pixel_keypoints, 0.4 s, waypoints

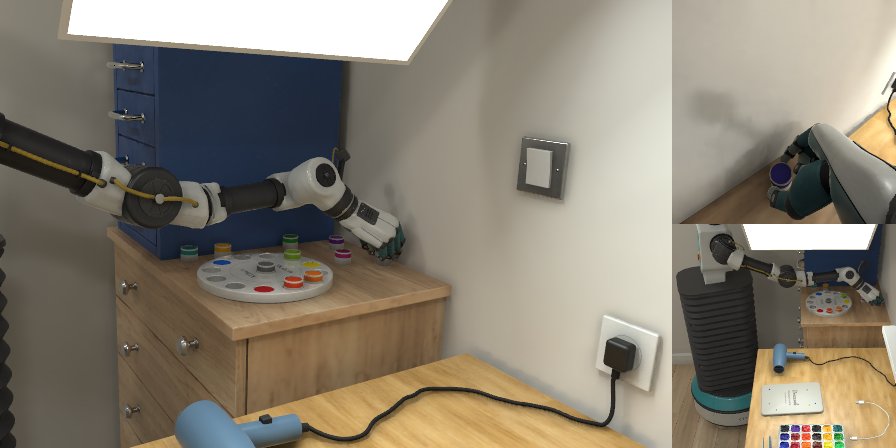R 94 54 1296, 16 67 73, 94 13 -32, 19, tips 15 23 124, 15 71 125, 6 43 74, -10 41 66, -22 40 59. Base. Camera 377, 5 -97 -23

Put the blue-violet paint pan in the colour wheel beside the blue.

R539478500538538500554542501t500503501i500496501m500500500r500500500l500500499 B500500500
